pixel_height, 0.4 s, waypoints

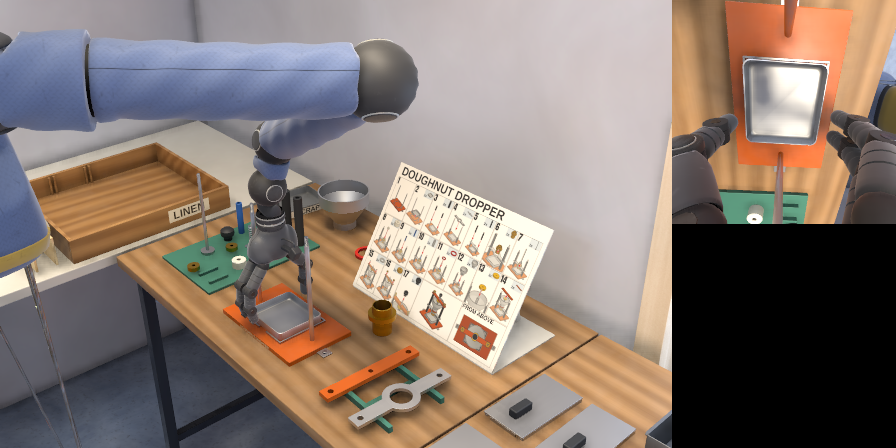R -158 980 1475, 1 100 0, -78 0 -62, 122, tips 0 -73 177, 15 71 178, -15 71 178. Base. Camera 1036, -2 48 88, 100 3 0

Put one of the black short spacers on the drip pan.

R277294066500500500501t500500500i500500500m500500500 B500500500
